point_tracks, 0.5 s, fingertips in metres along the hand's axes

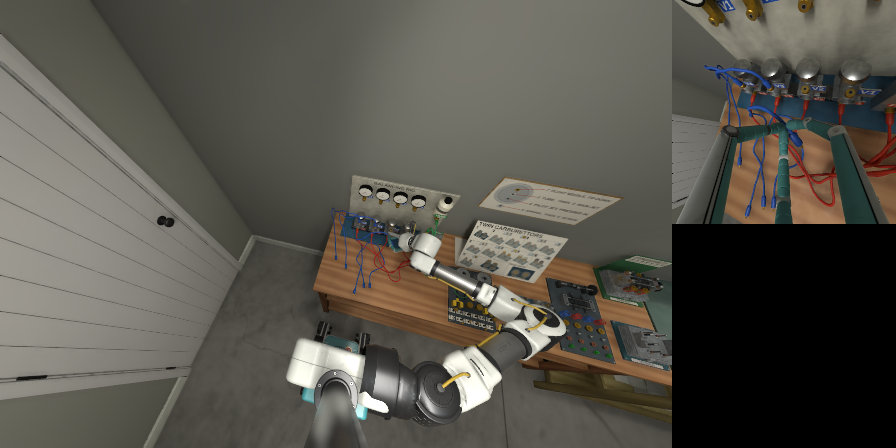R 269 77 1116, -25 -1 97, 74 65 20, 1, tips 0 -5 199, 10 5 200, -4 2 200. Base. Camera 1184, 0 -51 -86
0: (402.0, 240.4, 1.000)
1: (387.6, 237.0, 1.114)
2: (390.5, 239.7, 1.118)
3 thumb: (0.000, -0.005, 0.199)
4 index: (0.010, 0.005, 0.200)
5 middle: (-0.004, 0.002, 0.200)
base: (0.000, 0.000, 0.000)

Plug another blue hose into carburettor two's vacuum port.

0: (408.8, 242.5, 1.025)
1: (390.7, 226.5, 1.103)
2: (395.9, 232.8, 1.138)
3 thumb: (0.000, 0.019, 0.188)
4 index: (-0.024, -0.014, 0.182)
5 middle: (0.028, -0.016, 0.182)
